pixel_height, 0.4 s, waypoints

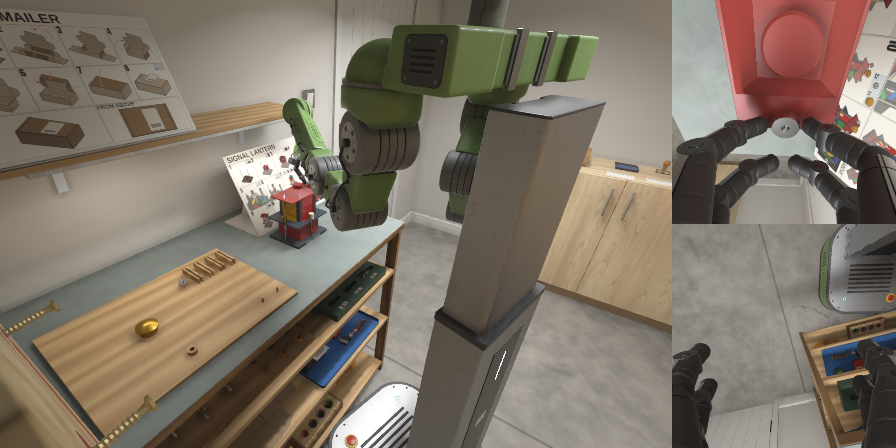R 526 546 1097, 0 100 0, -76 0 -65, 126, tips 18 -74 147, 18 74 147, -18 74 147, -18 -74 147. L -70 447 1154, 16 96 24, -83 0 56, 29, tips 19 23 147, 18 -22 146, -18 -12 143, -18 12 143. Base. Camera 635, 1 48 88, 100 -3 0

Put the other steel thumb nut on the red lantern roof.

R477215089501500500500i500500500m500500500 L312176196500500500506t500503500i500497500m500487503r500513503 B500500500
